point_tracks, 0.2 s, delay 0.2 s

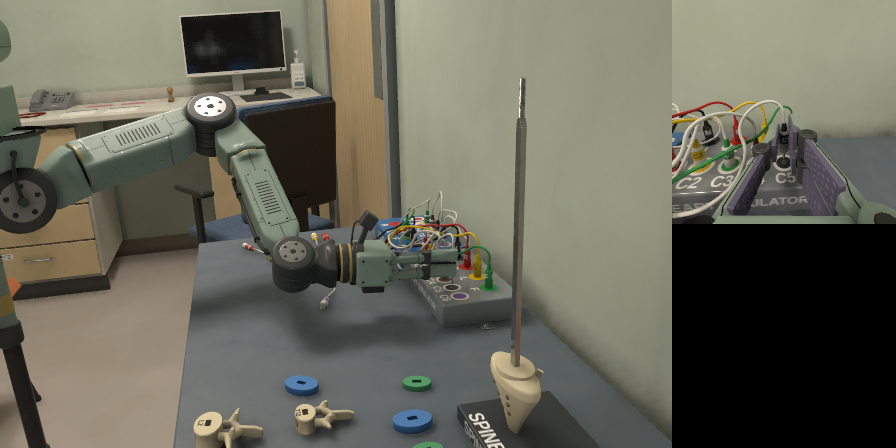R 176 59 1019, 100 -2 9, 9 28 -96, 11. Base. Camera 1221, -6 -95 -30
0: (370.2, 261.6, 1.009)
1: (440.9, 256.4, 1.034)
2: (445.8, 262.8, 1.005)
base: (0.000, 0.000, 0.000)

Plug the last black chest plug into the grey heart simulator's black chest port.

0: (370.5, 268.1, 1.011)
1: (441.9, 263.9, 1.031)
2: (445.1, 268.2, 1.012)
